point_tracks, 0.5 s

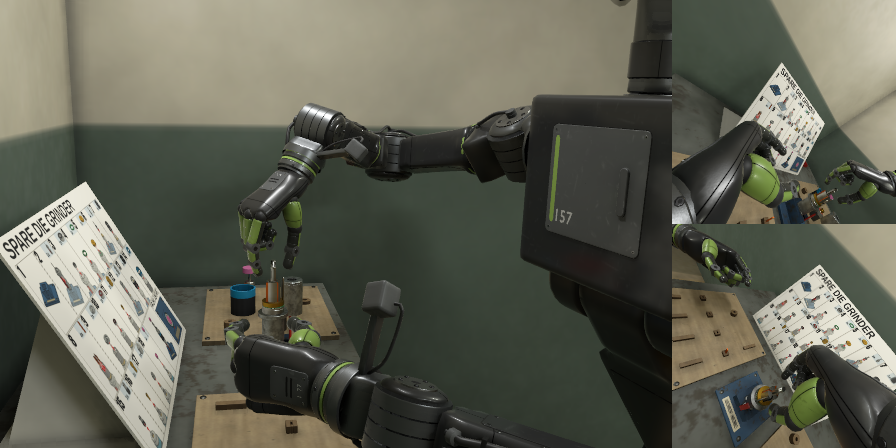R -93 59 937, -1 98 21, -73 13 -66, 24, tips 15 20 124, 15 74 126, 6 43 74, -9 40 66, -21 39 60. L -74 112 694, -15 -21 97, 99 -1 15, 25, tips 15 -19 124, 15 -74 125, 7 -43 74, -10 -40 66, -21 -39 59. Base. Camera 415, 2 -98 -20
0: (271.2, 182.4, 0.913)
1: (283.9, 260.2, 0.952)
2: (260.0, 265.5, 0.923)
3: (0.015, 0.020, 0.124)
4: (0.015, 0.074, 0.126)
5: (0.006, 0.043, 0.074)
6: (-0.009, 0.040, 0.066)
7: (-0.021, 0.039, 0.060)
10: (274.1, 373.0, 0.578)
11: (288.1, 324.4, 0.697)
12: (247.2, 325.9, 0.691)
13: (0.015, -0.019, 0.124)
14: (0.015, -0.074, 0.125)
15: (0.007, -0.043, 0.074)
16: (-0.010, -0.040, 0.066)
17: (-0.021, -0.039, 0.059)
base: (0.000, 0.000, 0.000)

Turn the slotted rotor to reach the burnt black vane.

0: (271.5, 198.0, 0.917)
1: (284.3, 274.8, 0.957)
2: (260.4, 280.5, 0.928)
3: (0.015, 0.019, 0.124)
6: (-0.009, 0.040, 0.065)
7: (-0.021, 0.039, 0.059)
10: (274.4, 372.8, 0.578)
11: (288.2, 324.2, 0.697)
12: (247.5, 325.7, 0.691)
14: (0.015, -0.075, 0.126)
